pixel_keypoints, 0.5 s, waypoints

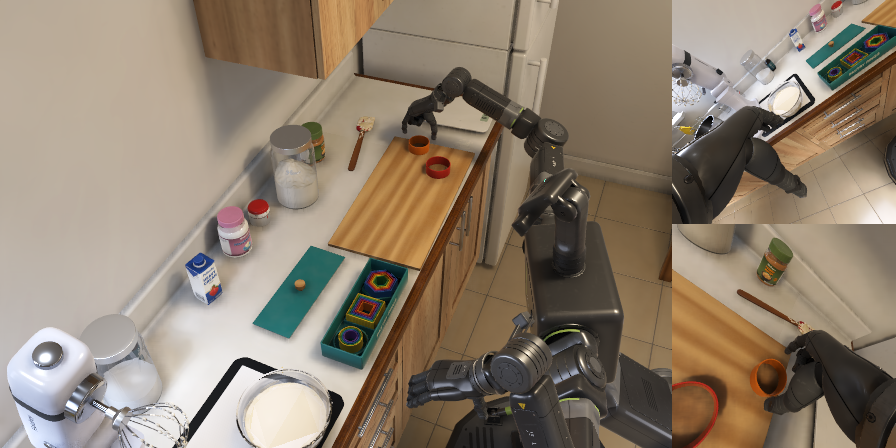R 260 -285 2106, 6 73 69, -90 -25 35, 55, tips 15 -1 124, 15 94 125, 7 44 74, -10 40 66, -22 39 59. L 199 311 1178, 6 73 69, 90 26 -35, 96, tips 15 12 123, 21 -106 124, 4 -106 125, -13 -107 122, -28 -104 102. Base. Camera 1331, -6 -72 -69

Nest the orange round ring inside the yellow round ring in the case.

R581329512591381512571374511i500500500m500500499r500500500l500500500 L616703500 B500500500
